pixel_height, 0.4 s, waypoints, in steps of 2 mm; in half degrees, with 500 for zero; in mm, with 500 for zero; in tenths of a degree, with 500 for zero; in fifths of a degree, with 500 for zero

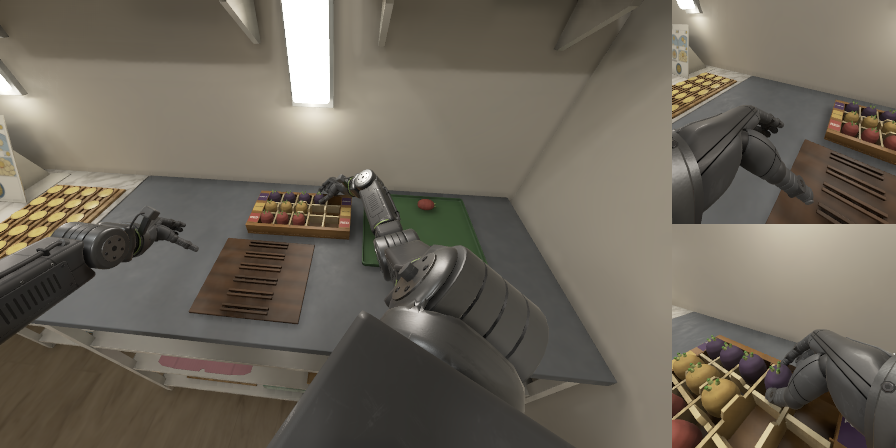R -54 558 691, -73 67 -11, -18 -3 98, 22, tips 13 15 104, 12 61 105, 6 38 52, -9 36 47, -19 35 43. L -347 439 395, 49 80 36, 66 -7 -75, 81, tips 13 10 103, 18 -89 104, 3 -90 105, -11 -90 102, -24 -88 86. Base. Head -54 45. Camera 1471, 0 71 70, 100 0 0

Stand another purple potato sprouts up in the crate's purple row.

R319195457500500500503t500498500i500502500m500500500r501499500l501499500 L186236516 B500500500
